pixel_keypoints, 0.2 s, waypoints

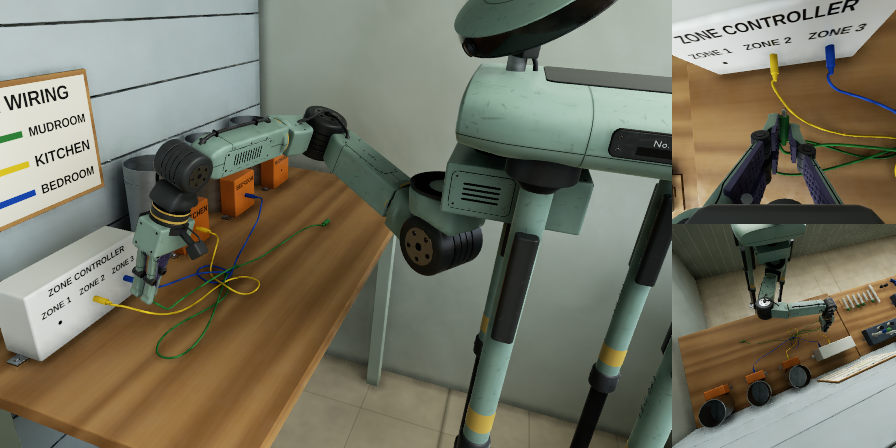R -337 115 883, -38 85 38, 40 -22 89, 10. Base. Camera 1432, 5 -90 -43

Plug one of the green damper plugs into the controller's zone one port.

R281531451279627463287618453 B500500500
